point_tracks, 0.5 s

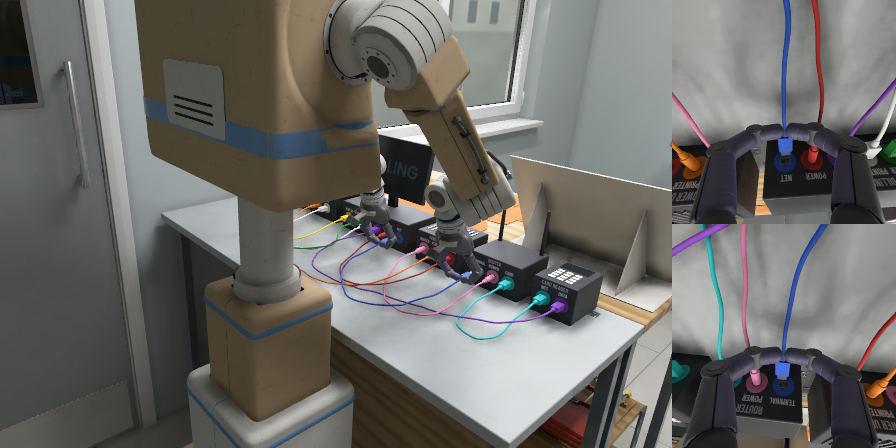R 286 132 1179, 25 85 47, -65 -21 73, 1, tips 0 -10 130, 0 8 131. L 117 58 1361, 18 81 55, -65 -32 68, 1, tips 0 10 130, 0 -8 131. Base. Camera 1373, 2 -93 -36
0: (452.6, 236.8, 1.123)
1: (463.9, 282.0, 1.171)
2: (456.2, 279.2, 1.187)
3: (0.000, -0.010, 0.130)
4: (0.000, 0.008, 0.131)
10: (373.4, 207.1, 1.294)
11: (376.6, 243.5, 1.368)
12: (382.4, 246.3, 1.353)
13: (0.000, 0.010, 0.130)
14: (0.000, -0.008, 0.131)
base: (0.000, 0.000, 0.000)

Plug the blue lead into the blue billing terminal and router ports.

0: (453.5, 236.0, 1.128)
1: (464.9, 280.8, 1.177)
2: (457.7, 278.3, 1.192)
3: (0.000, -0.007, 0.129)
4: (0.000, 0.004, 0.129)
10: (376.1, 206.6, 1.297)
11: (379.1, 242.8, 1.371)
12: (384.5, 245.5, 1.358)
13: (0.000, 0.007, 0.129)
14: (0.000, -0.003, 0.128)
